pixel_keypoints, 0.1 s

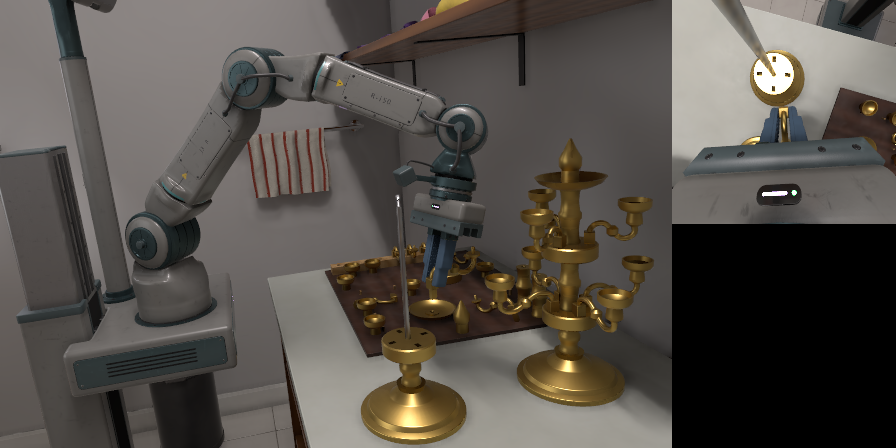R 151 81 814, -17 98 11, -50 -18 85, 13. Base. Camera 479, -10 -97 -23

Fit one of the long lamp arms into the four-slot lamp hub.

R608490469593610474586604462 B500500500
